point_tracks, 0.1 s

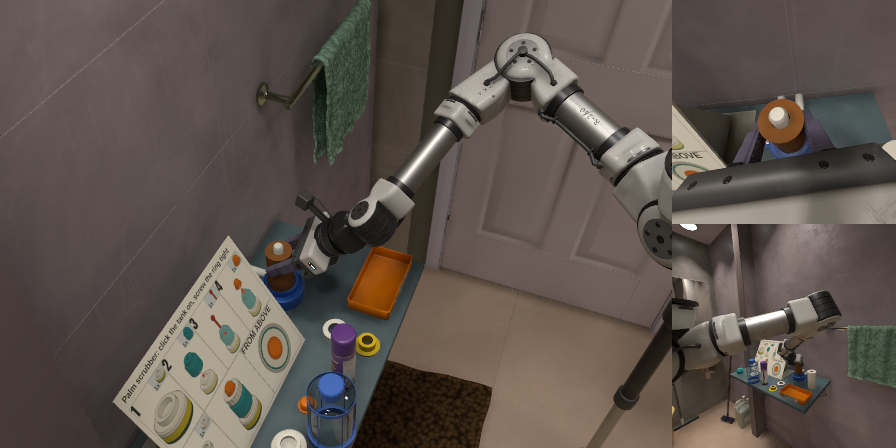R -107 65 1237, -75 31 59, 25 -70 68, 48. Camera 1037, 0 -70 -72
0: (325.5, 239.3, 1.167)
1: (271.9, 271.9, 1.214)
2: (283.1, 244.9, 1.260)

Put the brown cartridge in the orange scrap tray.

0: (325.2, 224.9, 1.139)
1: (271.2, 256.8, 1.190)
2: (281.0, 233.5, 1.229)
